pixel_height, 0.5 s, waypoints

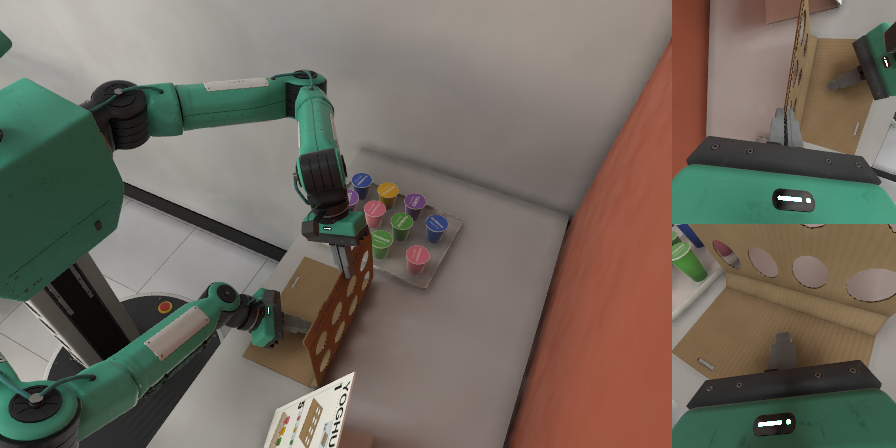R -72 964 523, 78 62 12, 15 0 -99, 0. L 15 798 553, 21 90 -38, -83 37 41, 2. Base. Camera 982, 0 77 64, 100 1 0

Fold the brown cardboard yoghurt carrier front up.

R304329004500500503500 L332263180488502476498 B500500500
